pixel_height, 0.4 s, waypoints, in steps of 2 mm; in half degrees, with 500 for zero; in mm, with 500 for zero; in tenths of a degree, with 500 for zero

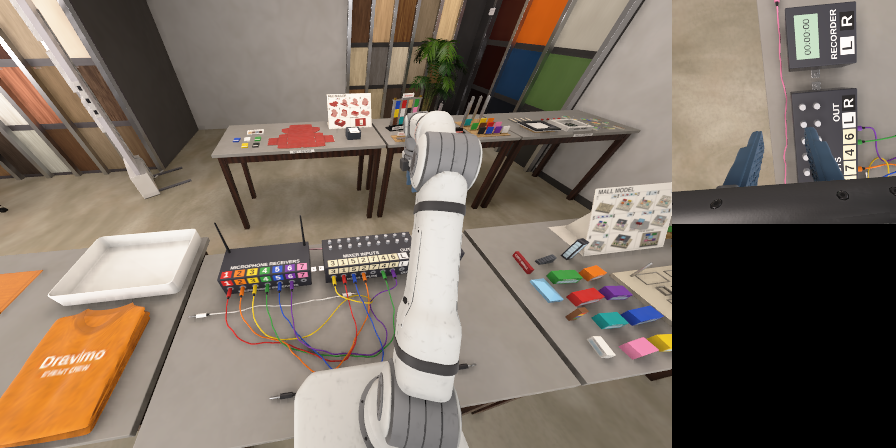R 285 462 717, 17 99 2, 13 0 -99, 40. Base. Camera 1643, 0 68 74, 100 0 0

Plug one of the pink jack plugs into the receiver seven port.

R411184590 B525501494
